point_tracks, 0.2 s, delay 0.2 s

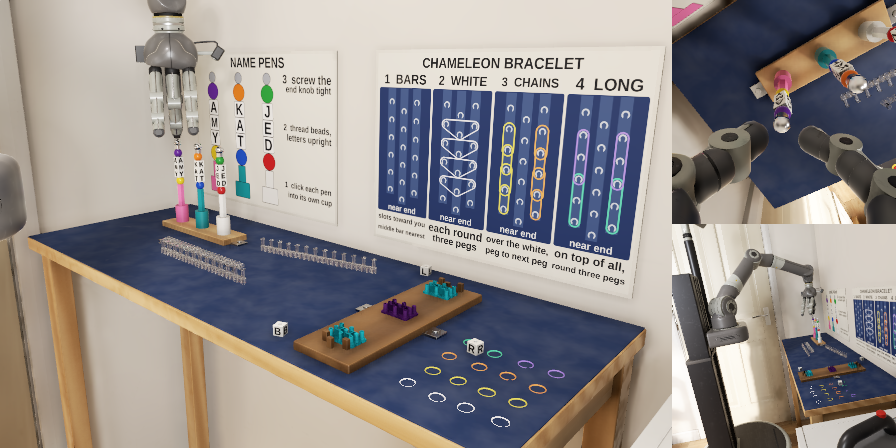R -318 -197 1210, 1 96 26, 25 25 -94, 21, tips 0 -24 176, 30 114 166, 0 21 178, -30 112 167. Base. Camera 336, 0 -97 -26
0: (170.5, 61.4, 1.179)
1: (175.2, 122.8, 1.230)
2: (175.2, 124.9, 1.191)
3: (0.000, -0.024, 0.176)
4: (0.030, 0.114, 0.166)
5: (0.000, 0.021, 0.178)
6: (-0.030, 0.112, 0.167)
base: (0.000, 0.000, 0.000)

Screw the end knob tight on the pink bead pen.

0: (167.4, 61.1, 1.173)
1: (163.2, 123.4, 1.214)
2: (180.1, 124.4, 1.197)
4: (0.030, 0.125, 0.157)
6: (-0.030, 0.124, 0.157)
